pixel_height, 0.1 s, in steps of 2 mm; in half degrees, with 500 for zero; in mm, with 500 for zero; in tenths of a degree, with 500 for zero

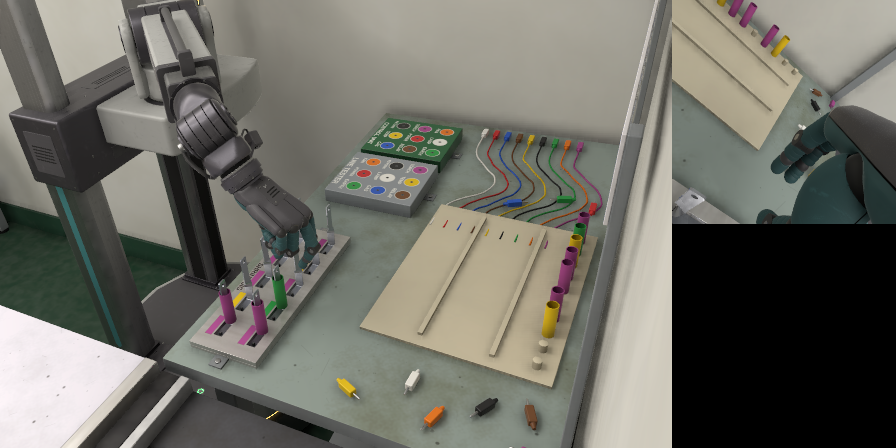R -111 594 772, -2 100 -2, 89 1 -45, 32, tips 15 24 122, 23 70 123, 7 71 123, -9 30 73, -17 30 64. Base. Camera 1517, -4 57 82, 100 7 0

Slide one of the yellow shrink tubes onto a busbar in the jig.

R322254463500500500501t500500500i500500500m500500500r500501503l500502505 B500500500
